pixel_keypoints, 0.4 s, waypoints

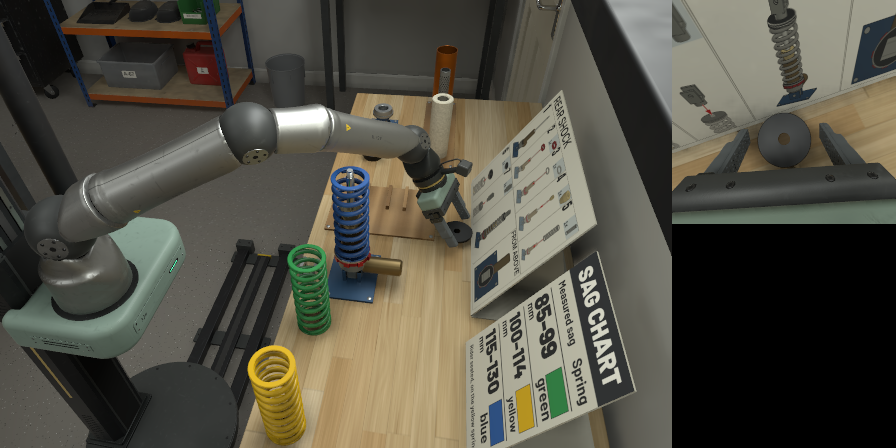R 269 8 1116, 52 76 39, -44 63 -64, 86. Camera 800, -4 -73 -68

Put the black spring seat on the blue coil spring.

R596440501625488492615520510
